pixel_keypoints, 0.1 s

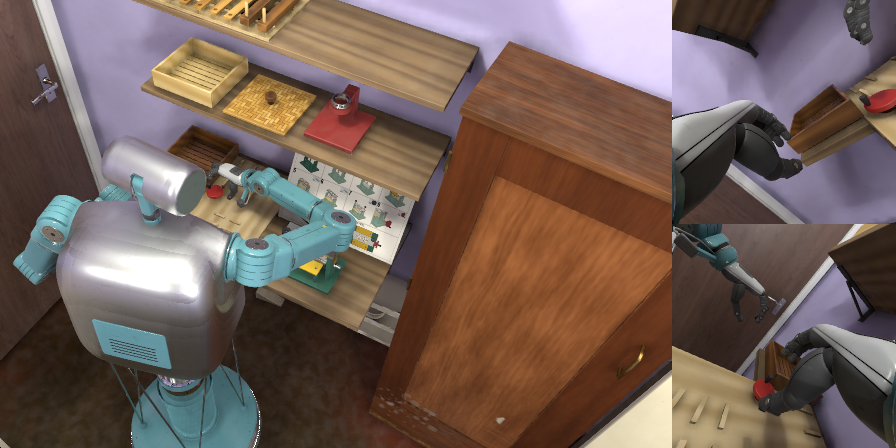R -369 -122 1877, -45 38 81, -64 -77 1, 72, tips 15 4 125, 21 91 125, 4 90 125. L -594 -144 1902, 4 18 98, -22 96 -16, 33, tips 16 -23 124, 21 -71 126, 4 -71 125. Base. Camera 1534, 8 -63 -77

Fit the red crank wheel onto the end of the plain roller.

R388409512391451511372426513t500499499i500500500m500500500 L305418500316442500320423500t500500500i500499500 B500500500
